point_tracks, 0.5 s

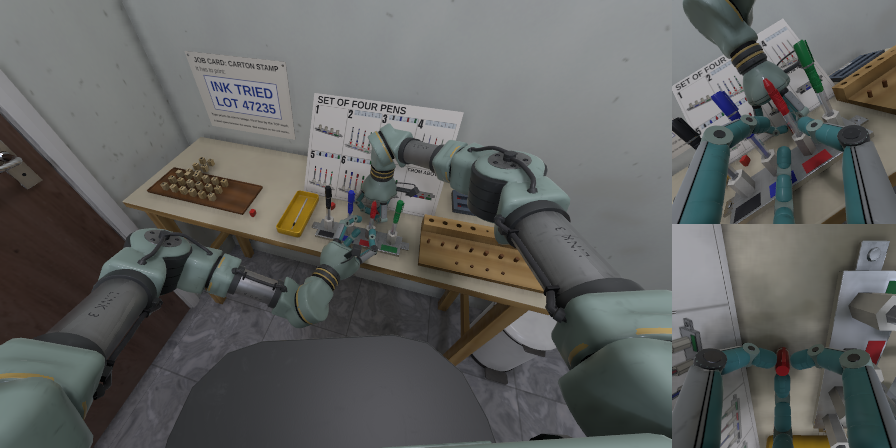R 117 -26 789, 0 66 75, -73 51 -45, 18, tips 0 -18 132, 13 9 132, -16 7 132. L 65 13 669, 53 -64 56, 85 39 -35, 37, tips 0 26 146, 23 -13 147, -23 -13 146. Base. Camera 593, 0 -66 -75
0: (379.1, 183.0, 0.699)
1: (378.3, 211.0, 0.797)
2: (369.9, 217.3, 0.780)
3: (0.000, -0.018, 0.132)
4: (0.013, 0.009, 0.132)
5: (-0.016, 0.007, 0.132)
10: (335.6, 262.4, 0.601)
11: (370.6, 232.8, 0.659)
12: (350.7, 223.8, 0.679)
13: (0.000, 0.026, 0.146)
14: (0.023, -0.013, 0.147)
15: (-0.023, -0.013, 0.146)
base: (0.000, 0.000, 0.000)

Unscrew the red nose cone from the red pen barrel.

0: (382.9, 158.8, 0.636)
1: (382.4, 193.5, 0.731)
2: (371.5, 197.7, 0.720)
3: (0.000, -0.016, 0.132)
4: (0.014, 0.008, 0.132)
5: (-0.014, 0.008, 0.133)
10: (335.6, 262.5, 0.601)
11: (370.6, 232.8, 0.659)
12: (350.7, 223.9, 0.679)
13: (0.000, 0.027, 0.146)
15: (-0.024, -0.013, 0.146)
